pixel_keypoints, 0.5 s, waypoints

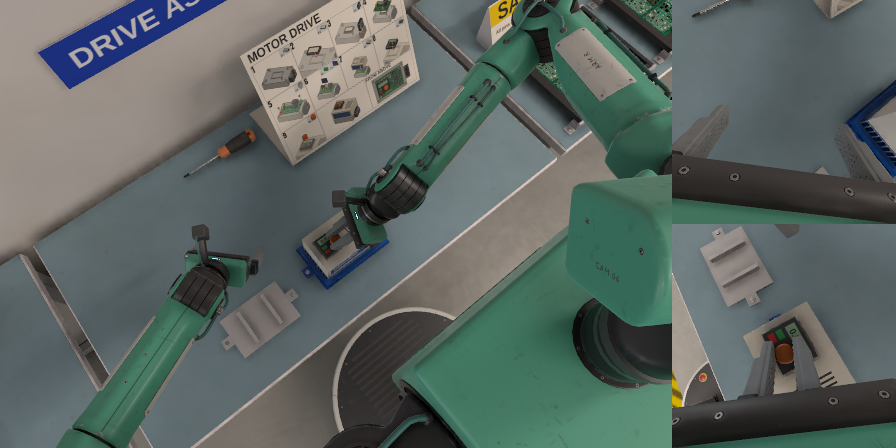R -2 31 980, -56 45 69, -31 -89 32, 19. L -216 52 989, 9 -34 94, 99 12 -5, 110. Base. Camera 1064, 1 -34 -94

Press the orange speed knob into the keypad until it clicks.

R532484511500532512496514508 L377573500 B500500500
